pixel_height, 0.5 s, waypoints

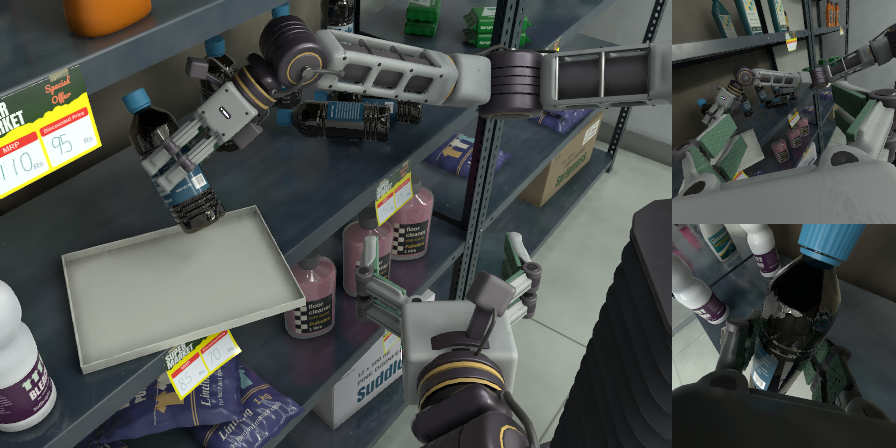R -227 549 761, -75 61 -25, 5 42 90, 60. L 96 422 447, 3 7 100, 100 -6 -2, 112. Camera 698, 0 65 76, 100 0 0

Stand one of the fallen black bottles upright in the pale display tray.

R106196162534472551495 L440255276500500500500
